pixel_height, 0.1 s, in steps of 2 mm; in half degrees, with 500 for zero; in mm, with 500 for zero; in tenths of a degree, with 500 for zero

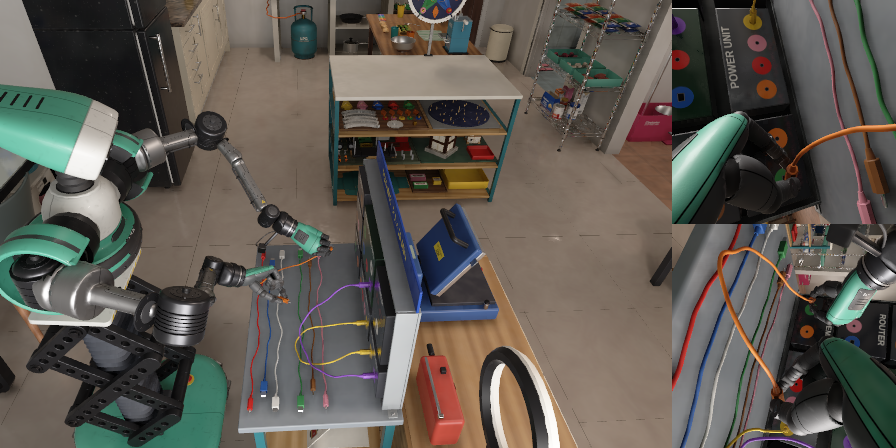R -140 980 884, 69 64 -34, 44 0 90, 0, tips 15 38 124, 16 61 126, 7 45 62, -11 43 56, -22 42 51. L -13 983 1097, 61 63 47, -61 0 79, 2, tips 16 -34 125, 16 -58 126, 7 -45 63, -10 -43 56, -22 -42 51. Base. Camera 1840, 1 62 78, 100 -2 0

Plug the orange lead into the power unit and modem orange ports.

R294289430501482500499t502516494i502483494m500500500r500500500l501499500 L325248430499514501498t501491498i501510497m500500500r500501499l500500500 B500500500
